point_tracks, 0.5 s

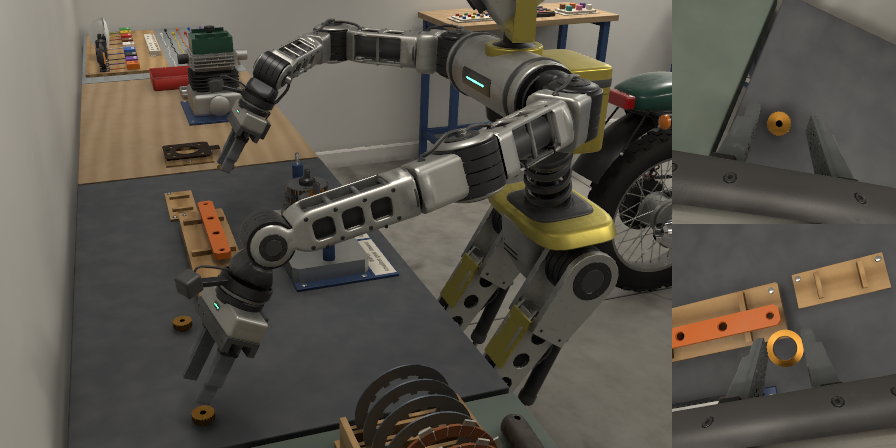R -224 -124 1516, -47 85 23, -28 -40 87, 35. L -175 202 958, -44 88 16, -45 -37 81, 48. Base. Camera 648, -1 -91 -42
0: (251.0, 109.4, 1.489)
1: (226.6, 166.3, 1.493)
2: (222.5, 157.5, 1.540)
10: (237.0, 299.8, 0.939)
11: (190.5, 367.2, 0.986)
12: (206.2, 395.9, 0.931)
base: (0.000, 0.000, 0.000)

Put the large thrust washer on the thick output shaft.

0: (294.2, 97.7, 1.404)
1: (268.1, 157.6, 1.411)
2: (263.0, 149.6, 1.453)
10: (237.0, 299.8, 0.939)
11: (190.5, 367.2, 0.986)
12: (206.2, 396.0, 0.931)
